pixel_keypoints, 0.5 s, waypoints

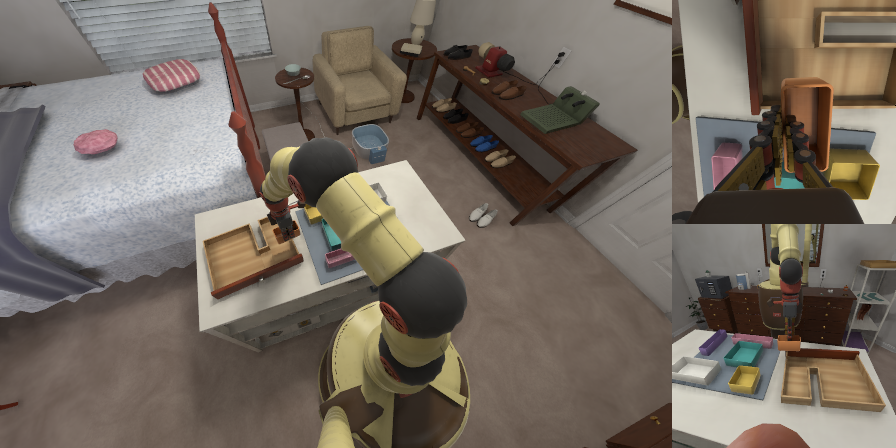R -196 45 995, 0 53 85, -48 -74 47, 2. Camera 1029, 0 -55 -84

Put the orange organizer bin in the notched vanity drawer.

R413512479423535485422532479
